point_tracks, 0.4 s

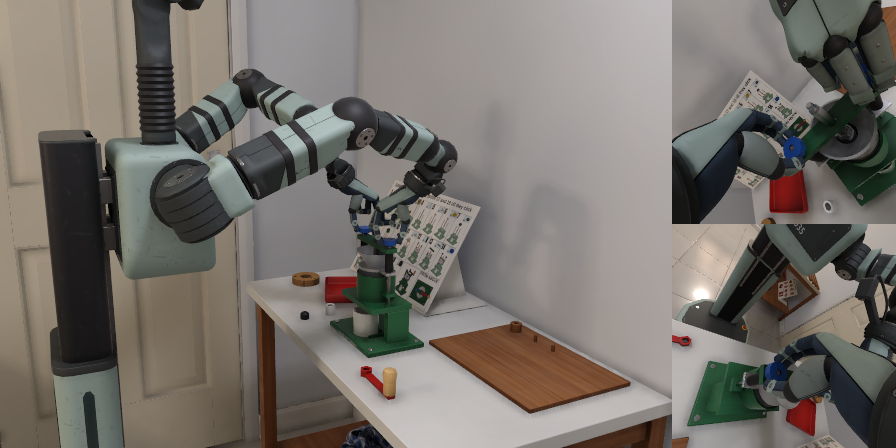R 115 31 1390, -1 97 24, -99 -4 13, 25, tips 13 21 105, 20 59 106, 5 59 106, -8 34 55. L 66 5 1496, 0 97 24, -90 10 -42, 26, tips 12 -19 104, 20 -60 105, 5 -57 106, -8 -34 55. Base. Camera 609, 0 -97 -24
0: (391.0, 182.0, 1.361)
1: (400.0, 238.2, 1.387)
2: (378.7, 237.2, 1.393)
3: (0.013, 0.021, 0.105)
4: (0.020, 0.059, 0.106)
5: (0.005, 0.059, 0.106)
6: (-0.008, 0.034, 0.055)
10: (364.2, 173.2, 1.468)
11: (354.8, 226.2, 1.486)
12: (372.7, 224.1, 1.506)
13: (0.012, -0.019, 0.104)
14: (0.020, -0.060, 0.105)
15: (0.005, -0.057, 0.106)
16: (-0.008, -0.034, 0.055)
base: (0.000, 0.000, 0.000)

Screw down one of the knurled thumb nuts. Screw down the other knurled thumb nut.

0: (391.2, 182.3, 1.361)
1: (396.1, 238.2, 1.389)
2: (383.1, 238.1, 1.388)
3: (0.013, 0.029, 0.102)
4: (0.019, 0.052, 0.104)
5: (0.005, 0.054, 0.103)
6: (-0.008, 0.034, 0.052)
10: (364.4, 173.2, 1.465)
11: (358.9, 226.1, 1.487)
12: (368.8, 224.3, 1.503)
13: (0.014, -0.027, 0.102)
14: (0.019, -0.054, 0.104)
15: (0.005, -0.053, 0.103)
16: (-0.008, -0.034, 0.052)
